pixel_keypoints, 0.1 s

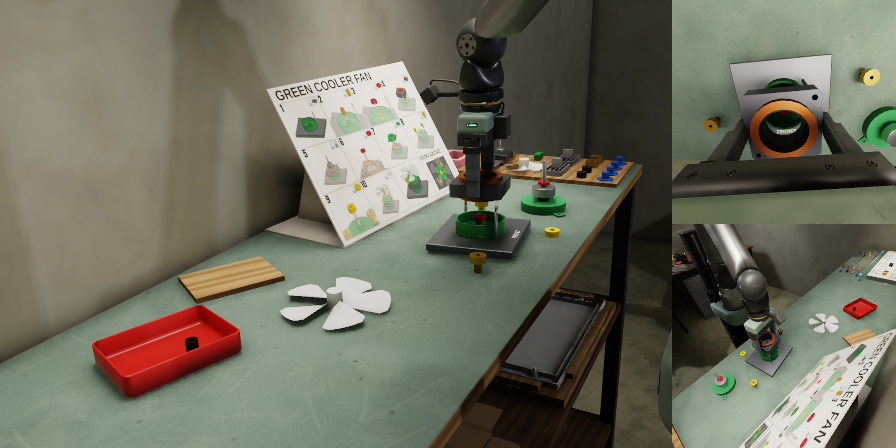R 239 -68 1080, 7 94 33, 43 -32 84, 84. Base. Camera 404, -7 -94 -33

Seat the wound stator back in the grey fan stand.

R643330500635450504649427496 B500500500
